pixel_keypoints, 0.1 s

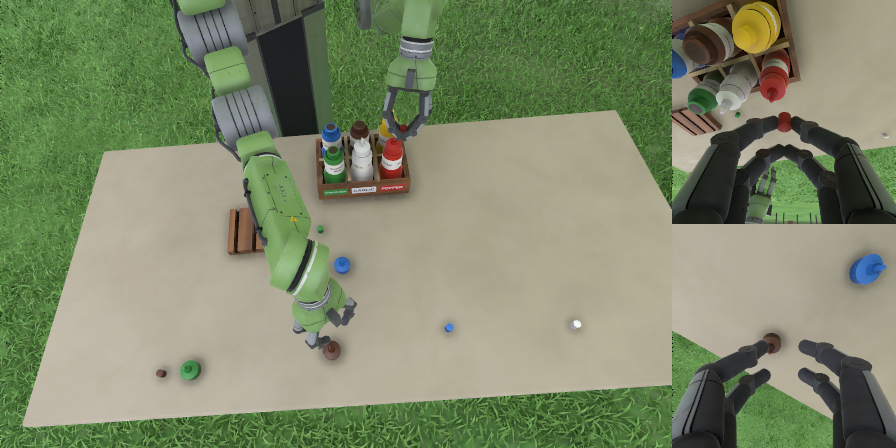R -14 193 727, 15 54 83, 72 -64 29, 32, tips 19 -24 147, 18 24 146, -18 24 147, -18 -24 146. L 142 -199 793, -4 78 62, 97 18 -17, 9, tips 18 13 147, 18 -13 147, -18 -5 146, -18 6 146. Base. Camera 1595, -5 -47 -88

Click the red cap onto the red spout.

R480645527483688523500662521t500500500i500500500m500501500r500499500 L567273511561360512553358510t500492497i500511496m500509496r500490496 B500500500
